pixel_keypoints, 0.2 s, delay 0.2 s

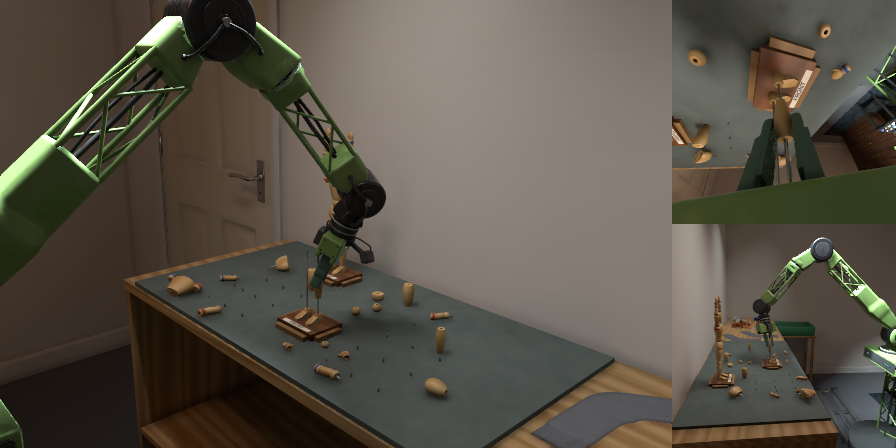R -45 135 1434, -40 84 37, -30 26 -92, 20. Base. Camera 1487, 1 -96 -28

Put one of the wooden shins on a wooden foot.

R500547508481610501477615514 B500500500
